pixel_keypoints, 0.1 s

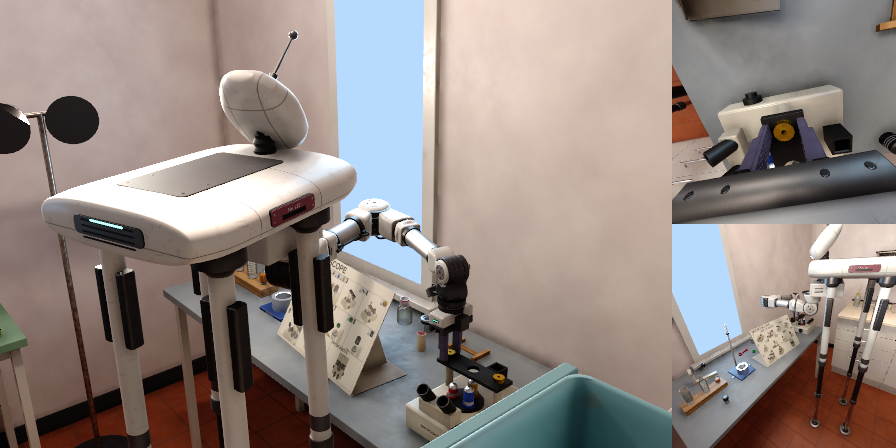R 285 320 1675, 3 94 33, 77 -23 60, 37. Base. Camera 1026, -3 -94 -33

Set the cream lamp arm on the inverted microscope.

R613623499605693499620681499 B500500500
